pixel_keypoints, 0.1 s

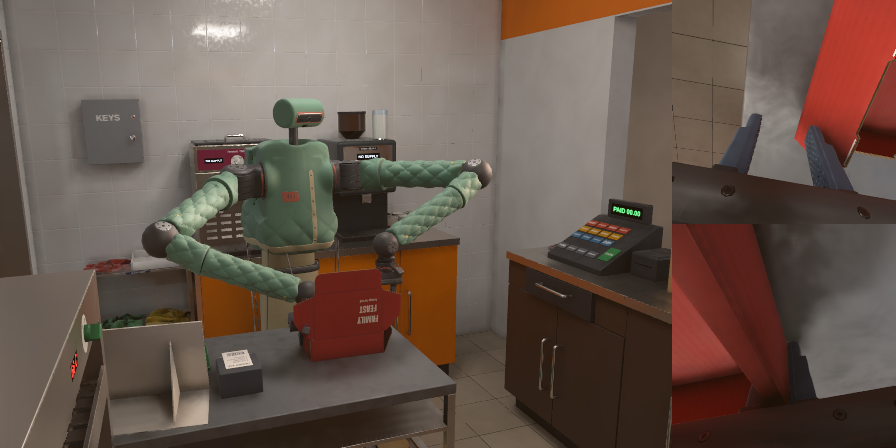R -108 395 1887, -9 82 56, -96 7 -26, 9. L 170 277 1946, 1 98 18, -97 5 -25, 45. Base. Camera 775, -2 -98 -19

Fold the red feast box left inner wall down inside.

R469637500470673501464674502 L538567495527619495548615497
